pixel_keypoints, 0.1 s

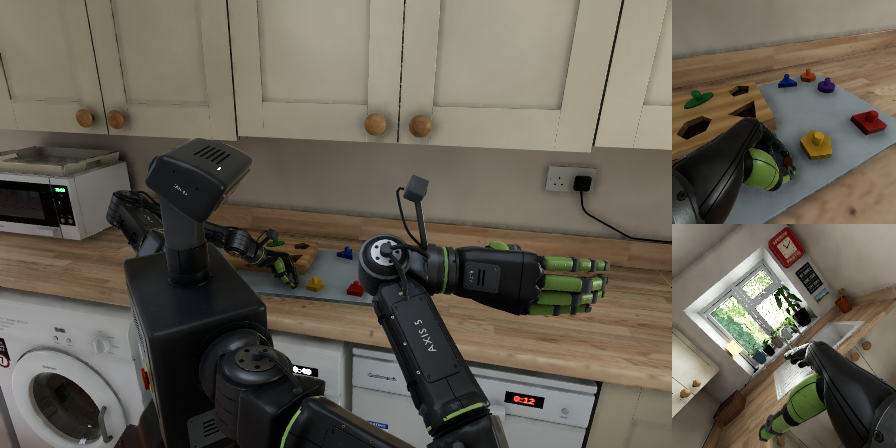R 282 46 575, 85 -5 53, 53 17 -83, 96, tips 15 -12 123, 21 106 124, 4 106 125, -13 107 122, -28 104 102. L -129 178 1345, 51 85 14, -31 34 -89, 4, tips 16 -34 125, 15 -61 126, 7 -44 74, -10 -40 66, -21 -39 60. Base. Camera 665, 0 -94 -35

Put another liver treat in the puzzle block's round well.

R654566500 L435531499456583502458580496t500492497i501508497m500500498r500499498l500500498
